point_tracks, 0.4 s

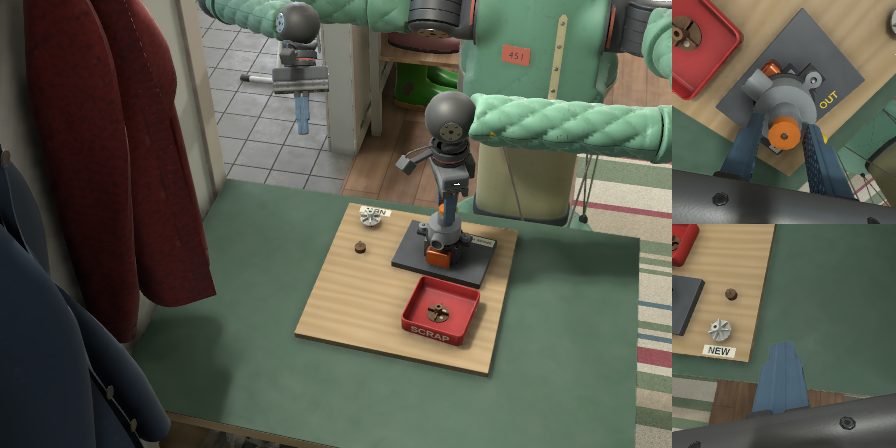R -66 -192 1726, 5 100 3, -100 5 2, 0. L 204 -29 1587, 5 72 69, -14 -68 72, 35. Base. Camera 2052, -5 -72 -69
0: (299.3, 67.5, 1.723)
1: (307.2, 127.2, 1.726)
2: (297.3, 127.7, 1.727)
10: (447.9, 156.8, 1.504)
11: (441.8, 197.2, 1.607)
12: (448.8, 217.2, 1.567)
base: (0.000, 0.000, 0.000)

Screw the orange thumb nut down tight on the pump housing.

0: (299.4, 67.5, 1.723)
1: (307.3, 127.1, 1.726)
2: (297.4, 127.6, 1.727)
10: (448.4, 156.7, 1.505)
11: (431.9, 202.1, 1.599)
12: (459.0, 211.9, 1.577)
